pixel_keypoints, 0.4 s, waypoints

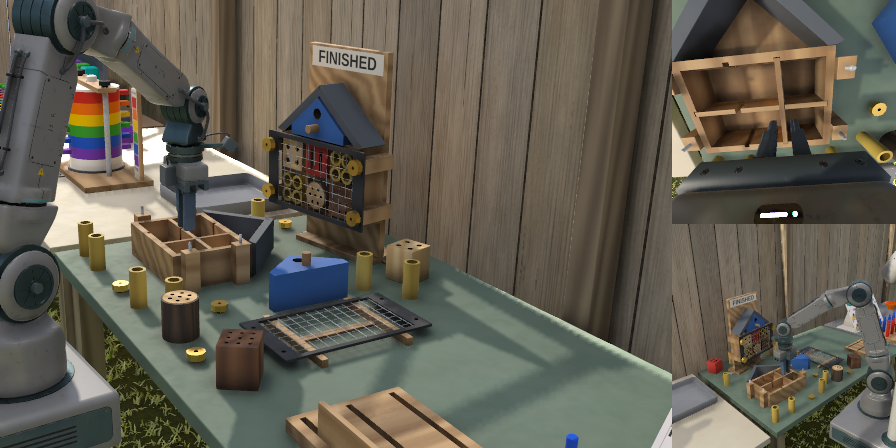R -282 -4 1628, -4 95 30, 52 27 -81, 18. Base. Camera 597, 3 -95 -30

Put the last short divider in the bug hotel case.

R356382470353473473360483468
